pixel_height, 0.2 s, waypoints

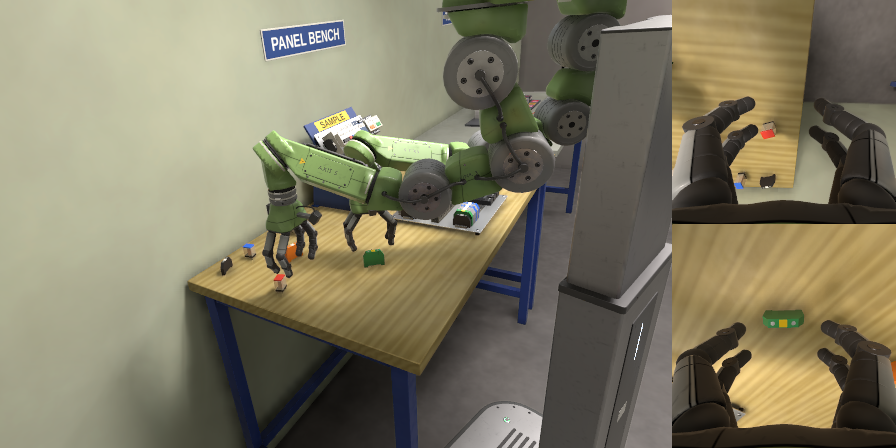R 37 546 1041, 1 100 0, -99 1 -12, 84, tips 19 -50 147, 18 50 147, -18 50 147, -18 -50 147. L -147 485 860, 0 100 1, -55 1 -83, 65, tips 19 41 147, 18 -40 146, -18 -40 146, -18 40 146. Base. Camera 614, -4 42 90, 99 10 0

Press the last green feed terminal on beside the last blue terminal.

R370244053500500500486t500510500i500492500m500492500r500508500 L293260129500502500500t500501499i500500500m500500500r500499500 B500500500
